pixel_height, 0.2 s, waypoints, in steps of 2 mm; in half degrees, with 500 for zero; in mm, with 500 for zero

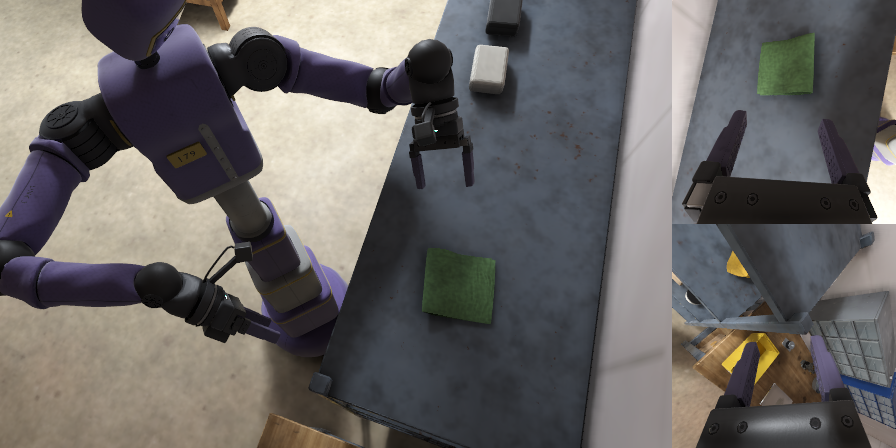R -185 700 151, 74 64 -23, 45 -71 -54, 48. L 105 634 366, 13 71 -69, -91 37 20, 68. Camera 2189, -10 90 42, 99 11 0

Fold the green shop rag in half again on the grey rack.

R265328744499500500500 L439170781501501502500
